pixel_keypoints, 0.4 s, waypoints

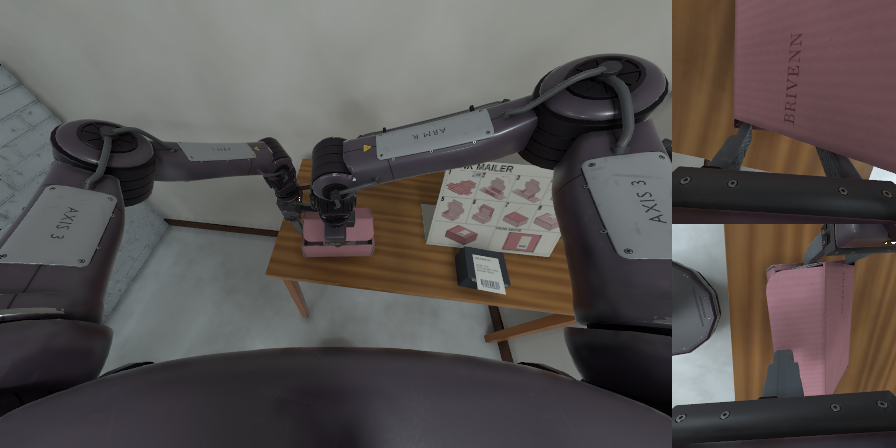R -2 20 607, 0 34 94, -2 -94 34, 0. L -118 -15 770, 17 56 81, 2 82 -57, 70. Base. Head 0 55. Camera 712, 0 -57 -82

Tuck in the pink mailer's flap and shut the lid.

R498486545498517535498503538 L454463511464512510466481510 B500500500 E499500
